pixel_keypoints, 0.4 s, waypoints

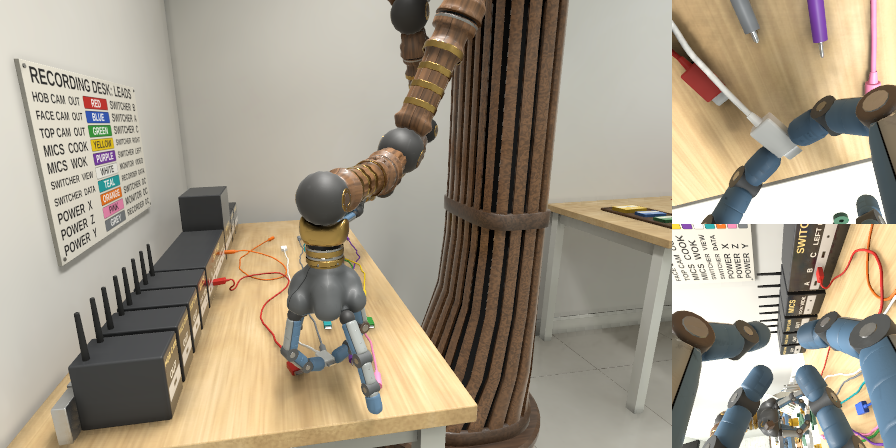R -55 -39 1201, -76 32 -56, 55 78 -31, 38, tips 0 -29 179, 29 0 179, 0 28 179, -28 0 179. L -13 235 668, 2 97 24, 83 -16 54, 17, tips 0 18 162, 121 0 175, 0 -18 162, -121 0 175. Base. Camera 436, -3 -97 -25

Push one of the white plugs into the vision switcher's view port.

R510462500477470499485488501t500500500i500500500m500500500r500500499 L490609499498704494487710505t500496497i500500499m500507496r506500503
